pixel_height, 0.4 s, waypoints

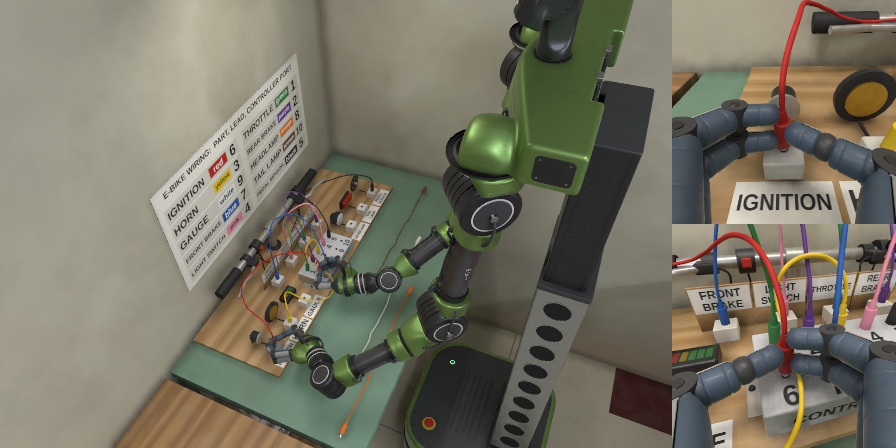R -147 1324 1098, -76 16 64, 63 -8 77, 3, tips 0 -9 127, 12 10 131, -12 11 132. L -275 1338 856, -88 18 43, 45 10 88, 3, tips 0 9 126, 12 -11 131, -12 -11 131. Base. Camera 1390, -5 72 70, 100 7 0

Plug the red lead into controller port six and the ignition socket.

R319270050500500500497t500512492i500488492m500487492 L273342036500500500497t500489494i500511493m500512493 B500500501
